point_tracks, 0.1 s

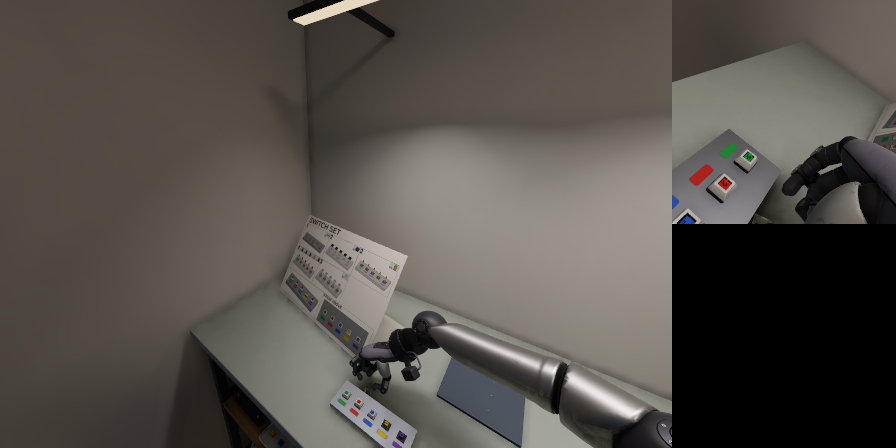R 70 361 547, -18 98 11, -81 -21 55, 15, tips 14 20 90, 14 59 91, 5 36 62, -8 34 56. Base. Camera 562, 0 -93 -36
0: (376.9, 334.3, 0.534)
1: (373.2, 388.6, 0.537)
2: (359.4, 379.7, 0.557)
3: (0.014, 0.020, 0.090)
4: (0.014, 0.059, 0.091)
5: (0.005, 0.036, 0.062)
6: (-0.008, 0.034, 0.056)
base: (0.000, 0.000, 0.000)

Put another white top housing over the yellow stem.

0: (376.9, 335.1, 0.535)
1: (373.2, 389.2, 0.539)
2: (359.4, 380.4, 0.558)
3: (0.014, 0.021, 0.091)
4: (0.014, 0.058, 0.091)
5: (0.005, 0.037, 0.062)
6: (-0.008, 0.034, 0.055)
